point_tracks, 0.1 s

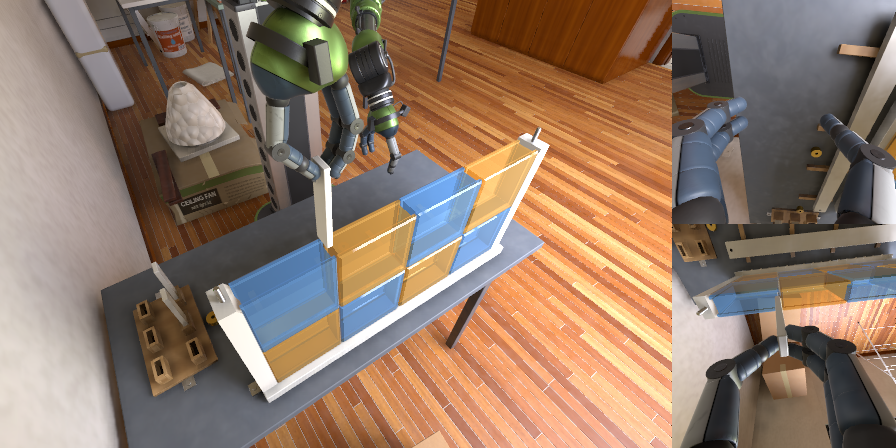R -16 -67 381, 15 73 67, 84 -44 30, 3, tips 0 -12 144, 12 9 146, -12 9 146. L 115 -175 900, 2 65 76, 53 64 -56, 81, tips 0 50 145, 12 -49 147, -12 -48 146. Base. Camera 706, -3 -67 -74
0: (297.2, 49.5, 0.301)
1: (311.6, 167.8, 0.378)
2: (329.4, 159.6, 0.385)
3: (0.000, -0.012, 0.144)
4: (0.012, 0.009, 0.146)
5: (-0.012, 0.009, 0.146)
10: (382.2, 117.1, 0.809)
11: (390.0, 167.6, 0.872)
12: (367.2, 147.5, 0.929)
13: (0.000, 0.050, 0.145)
14: (0.012, -0.049, 0.147)
15: (-0.012, -0.048, 0.146)
base: (0.000, 0.000, 0.000)

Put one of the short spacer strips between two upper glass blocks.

0: (297.8, 65.0, 0.312)
1: (315.2, 175.8, 0.389)
2: (330.0, 168.8, 0.395)
3: (0.000, 0.012, 0.131)
4: (0.012, -0.014, 0.134)
5: (-0.012, -0.013, 0.135)
10: (382.2, 117.2, 0.809)
11: (390.0, 167.7, 0.872)
12: (367.1, 147.5, 0.929)
14: (0.012, -0.048, 0.147)
